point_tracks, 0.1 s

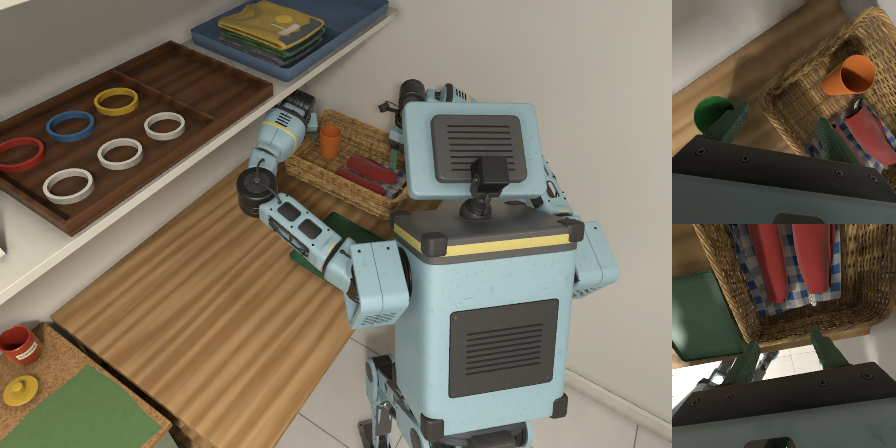R 189 -200 1371, -6 67 74, 52 -61 60, 70. L -125 -271 1446, -13 28 95, 99 -7 15, 94. Base. Camera 1867, 7 -67 -74
0: (404.9, 123.1, 1.282)
1: (391.2, 164.3, 1.344)
2: (404.2, 148.8, 1.398)
10: (297.3, 118.8, 1.332)
11: (313.3, 136.8, 1.455)
12: (277.4, 138.2, 1.437)
base: (0.000, 0.000, 0.000)

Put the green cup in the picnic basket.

0: (404.9, 123.1, 1.282)
1: (391.2, 164.3, 1.344)
2: (404.3, 148.7, 1.398)
10: (285.9, 122.2, 1.315)
11: (303.5, 140.1, 1.438)
12: (266.1, 141.6, 1.420)
